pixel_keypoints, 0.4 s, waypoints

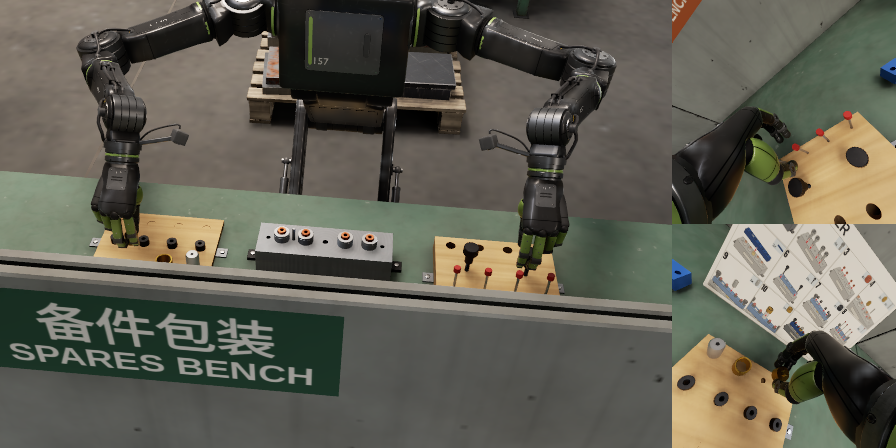R -378 20 1397, -4 74 68, -8 67 -74, 16, tips 15 30 124, 25 60 125, 7 62 125, -10 41 59, -21 40 53. L 333 49 1337, -4 73 68, 7 -67 73, 37, tips 15 -21 124, 24 -73 125, 6 -72 125, -10 -40 66, -21 -39 59. Base. Camera 1869, 4 -73 -68

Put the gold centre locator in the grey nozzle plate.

R325419489334490486331500493t501513497i498493498m500493497r499501497l500500499 L700463500684525499687555501t500500500i500500500m500500500r500500500l500500500 B500500500
